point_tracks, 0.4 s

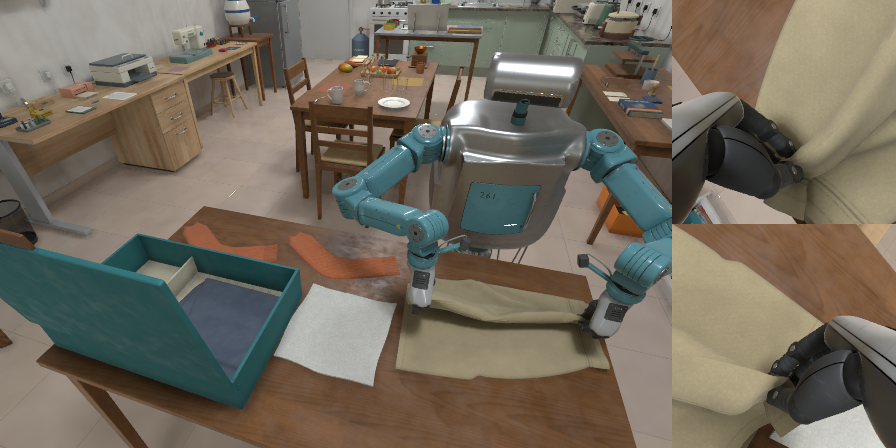R 213 184 902, 18 40 90, -26 90 -35, 0, tips 15 44 122, 25 55 125, 5 57 125. L 601 229 878, 21 27 94, 23 -95 22, 0, tips 17 -42 123, 22 -56 126, 3 -50 123. Base. Camera 1592, -2 -80 -60
0: (423.0, 285.4, 0.795)
1: (421.9, 293.7, 0.906)
2: (420.4, 301.5, 0.899)
3: (0.015, 0.044, 0.122)
4: (0.025, 0.055, 0.125)
5: (0.005, 0.057, 0.125)
10: (610.0, 316.8, 0.765)
11: (585.6, 314.2, 0.880)
12: (585.0, 322.6, 0.875)
13: (0.017, -0.042, 0.123)
14: (0.022, -0.056, 0.126)
15: (0.003, -0.050, 0.123)
base: (0.000, 0.000, 0.000)

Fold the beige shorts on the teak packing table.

0: (421.5, 293.8, 0.790)
1: (420.8, 299.1, 0.903)
2: (419.3, 307.1, 0.896)
3: (0.019, 0.068, 0.110)
4: (0.020, 0.036, 0.116)
5: (0.005, 0.047, 0.120)
10: (609.6, 319.1, 0.765)
11: (585.4, 315.7, 0.880)
12: (584.8, 324.3, 0.875)
13: (0.019, -0.070, 0.109)
14: (0.019, -0.035, 0.116)
15: (0.004, -0.044, 0.120)
base: (0.000, 0.000, 0.001)
